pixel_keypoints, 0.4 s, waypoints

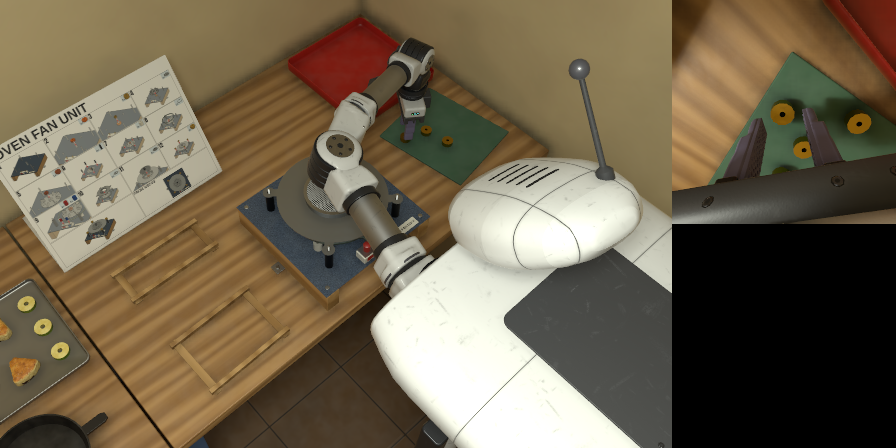R 170 -231 1683, 0 56 83, -12 -82 56, 39. Base. Camera 1311, 0 -56 -83

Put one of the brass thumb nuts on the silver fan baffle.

R573316515570382514566355514 B500500500
